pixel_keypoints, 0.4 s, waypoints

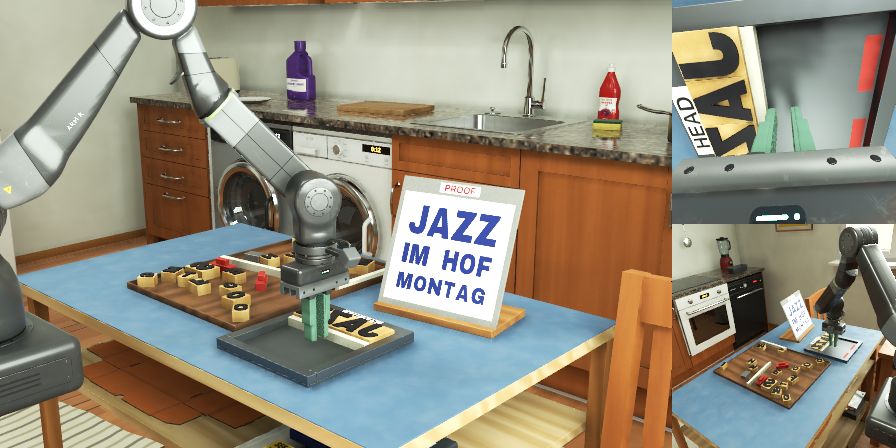R -32 175 1350, 1 97 24, -71 18 -68, 16. Base. Camera 530, -1 -97 -25

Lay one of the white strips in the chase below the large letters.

R476543496486643497469654495 B500500500
